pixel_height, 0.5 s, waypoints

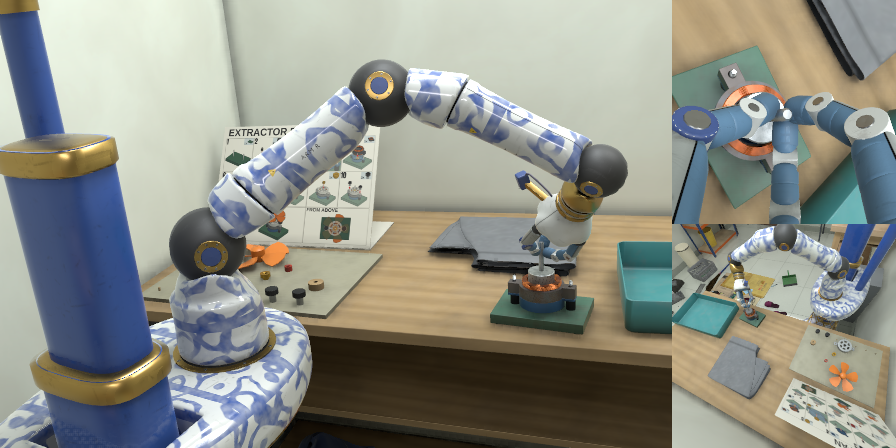R 308 466 1154, -12 71 70, 98 -3 20, 4, tips 0 -12 147, 8 4 145, -7 5 146. Base. Camera 595, -3 32 95, 99 10 0

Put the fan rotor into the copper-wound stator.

R543259106500500500496t500517490i495490494m505488494 B500500500
